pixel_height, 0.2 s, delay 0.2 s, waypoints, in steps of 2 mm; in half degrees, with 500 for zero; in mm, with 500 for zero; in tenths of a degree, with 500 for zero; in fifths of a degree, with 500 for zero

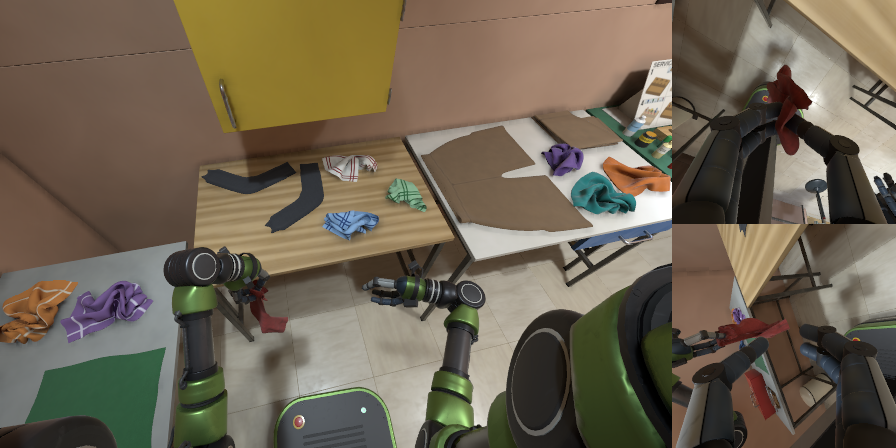R 101 761 312, -80 57 18, 56 82 -13, 34, tips 0 -26 145, 12 25 147, -12 25 147. L -215 715 293, 0 100 0, 78 0 62, 0, tips 0 8 143, 12 -8 145, -12 -9 145. Base. Head -9 54. Camera 1678, 0 81 58, 100 0 0

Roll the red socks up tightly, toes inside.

R371291458500498501501t500500500i500500500m500500500 L270280493500510500500t500489495i500507497m500510496 B500500500 E500500
